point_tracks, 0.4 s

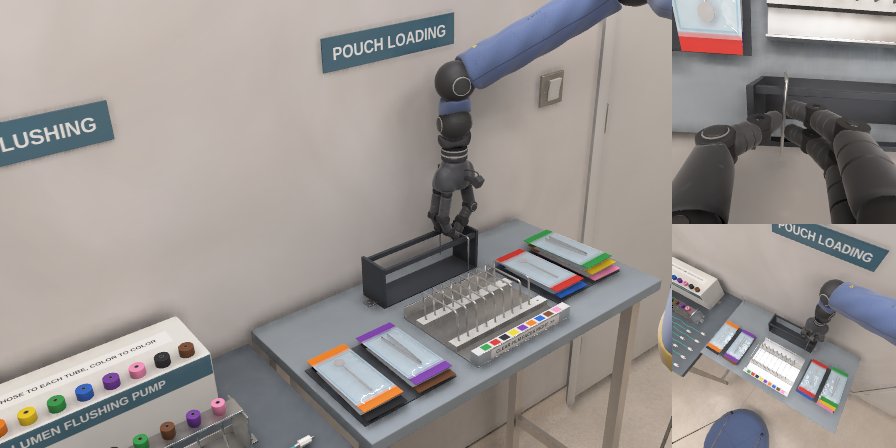R 283 11 1657, 7 90 43, -82 29 -48, 1, tips 0 -13 176, 15 11 178, -15 11 178. Base. Camera 859, -6 -90 -44
0: (453.1, 181.1, 1.606)
1: (456.1, 226.1, 1.662)
2: (449.6, 228.7, 1.652)
3: (0.000, -0.013, 0.176)
4: (0.015, 0.011, 0.178)
5: (-0.015, 0.011, 0.178)
base: (0.000, 0.000, 0.000)

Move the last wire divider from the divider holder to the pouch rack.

0: (453.0, 174.6, 1.598)
1: (455.9, 220.1, 1.655)
2: (449.7, 222.5, 1.645)
3: (0.000, -0.005, 0.173)
4: (0.015, 0.005, 0.175)
5: (-0.015, 0.005, 0.176)
